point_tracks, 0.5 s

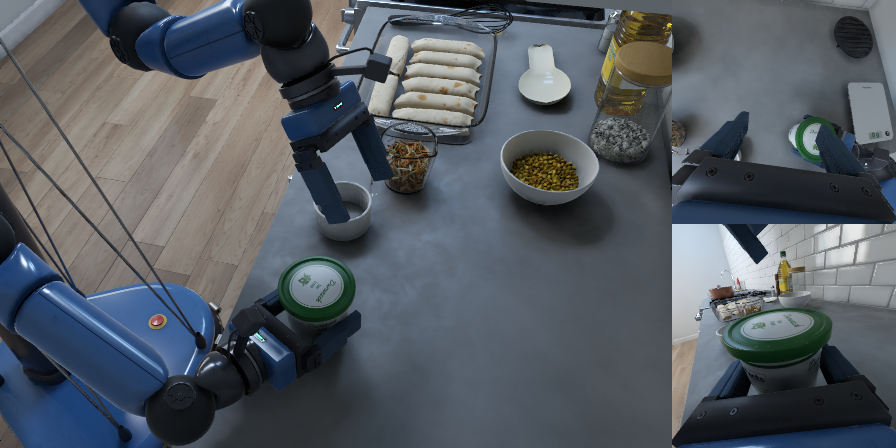R -13 104 806, 71 -45 53, 70 46 -55, 82. L 28 -40 754, 41 85 34, -54 53 -65, 94. Camera 724, -3 -68 -73
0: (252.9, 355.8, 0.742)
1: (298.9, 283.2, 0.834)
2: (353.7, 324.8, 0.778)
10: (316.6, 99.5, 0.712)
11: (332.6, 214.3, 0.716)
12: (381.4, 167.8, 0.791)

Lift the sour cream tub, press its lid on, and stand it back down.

0: (252.8, 357.5, 0.744)
1: (301.2, 286.6, 0.833)
2: (350.2, 323.5, 0.782)
10: (317.0, 89.2, 0.719)
11: (333.8, 202.8, 0.723)
12: (382.2, 157.4, 0.797)
